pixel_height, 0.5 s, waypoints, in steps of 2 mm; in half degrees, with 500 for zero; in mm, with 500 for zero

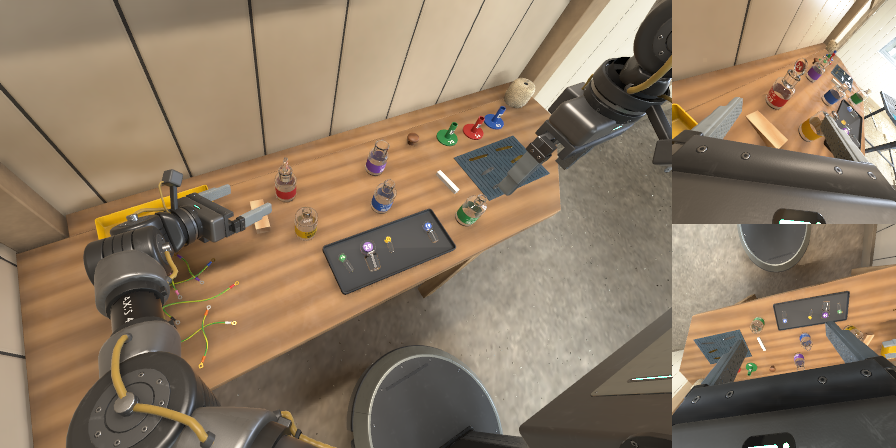R 330 331 294, 0 100 0, -89 0 -46, 110. L -122 576 375, 61 38 69, 79 -31 -53, 110. Camera 1525, 10 86 49, 99 -12 0

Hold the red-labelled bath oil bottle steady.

R538171597 L255183480518522531500
